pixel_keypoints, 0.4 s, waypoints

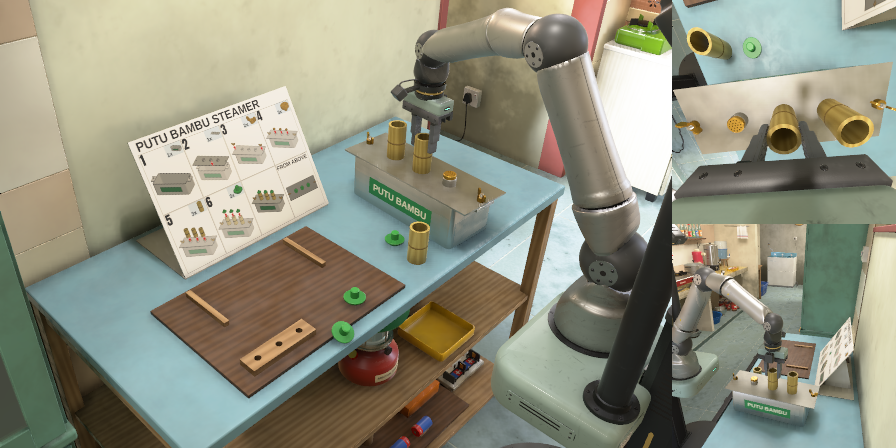R 201 -184 1534, -2 82 57, -63 -45 63, 42. Camera 896, 2 -82 -57

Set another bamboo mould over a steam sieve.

R591306500599389496574369504
